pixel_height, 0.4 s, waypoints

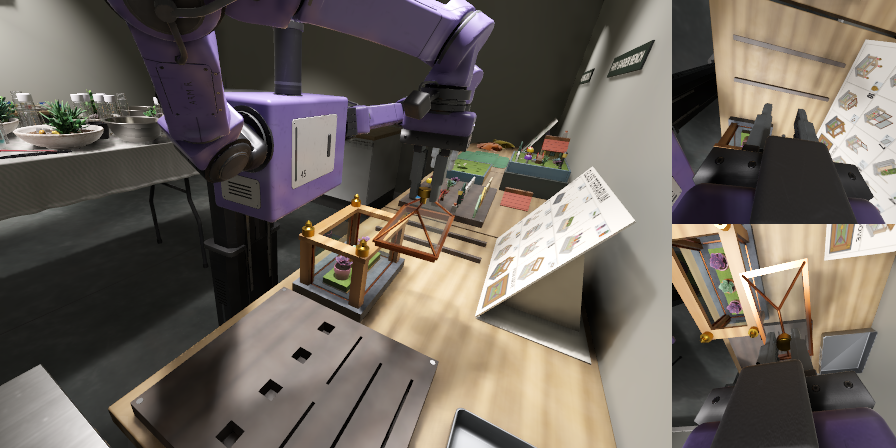R 155 151 460, 1 100 0, 89 -1 -46, 21. L 303 186 804, 0 100 0, 87 0 -49, 34. Base. Camera 392, 3 43 90, 100 -7 0

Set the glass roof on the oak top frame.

R370165248500506501479 L442163206500500500500 B500500500
